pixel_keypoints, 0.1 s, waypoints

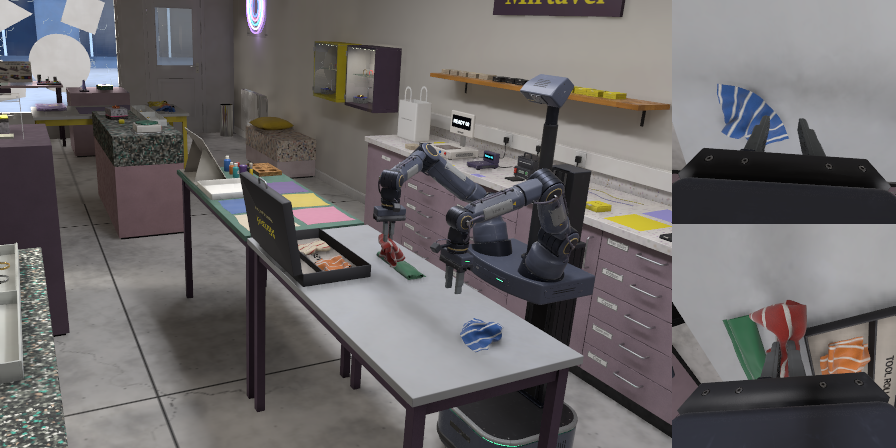R 192 53 2387, -4 95 31, -96 5 -26, 9. L 367 197 2021, -4 95 30, -43 -29 85, 40. Base. Camera 1774, 4 -95 -30

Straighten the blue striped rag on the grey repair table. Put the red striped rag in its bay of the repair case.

R553474500552520499548520501 L619539500610587500621598500 B536431501
